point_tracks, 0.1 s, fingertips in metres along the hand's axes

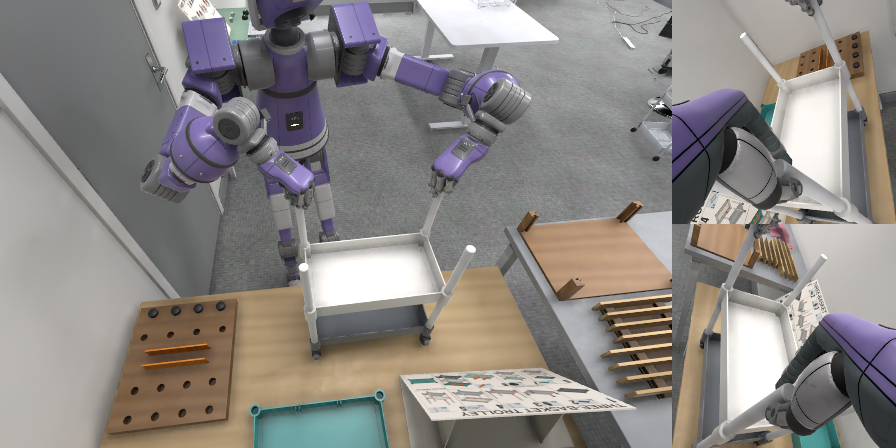R -82 -48 744, 0 63 78, 92 31 -25, 7, tips 15 30 124, 16 59 126, 6 45 63, -10 43 56. L 242 -79 767, 0 63 77, 80 -46 38, 6, tips 15 -31 125, 16 -59 125, 7 -45 63, -10 -43 56. Base. Camera 989, 0 -63 -77
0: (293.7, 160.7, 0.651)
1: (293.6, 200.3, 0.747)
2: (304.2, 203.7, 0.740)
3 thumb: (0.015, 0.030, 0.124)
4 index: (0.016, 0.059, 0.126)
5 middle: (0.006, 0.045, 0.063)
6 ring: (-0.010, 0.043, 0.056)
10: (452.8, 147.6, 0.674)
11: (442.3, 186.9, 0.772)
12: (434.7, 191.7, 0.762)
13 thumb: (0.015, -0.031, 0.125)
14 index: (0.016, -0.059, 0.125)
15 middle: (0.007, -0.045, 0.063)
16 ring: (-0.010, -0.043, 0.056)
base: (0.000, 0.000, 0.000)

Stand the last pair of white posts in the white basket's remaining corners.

0: (293.7, 160.1, 0.649)
1: (293.5, 199.7, 0.745)
2: (304.3, 203.3, 0.738)
3 thumb: (0.015, 0.029, 0.124)
4 index: (0.016, 0.060, 0.126)
10: (453.0, 146.4, 0.672)
11: (442.5, 186.0, 0.769)
12: (434.7, 190.9, 0.759)
13 thumb: (0.015, -0.030, 0.124)
14 index: (0.016, -0.061, 0.126)
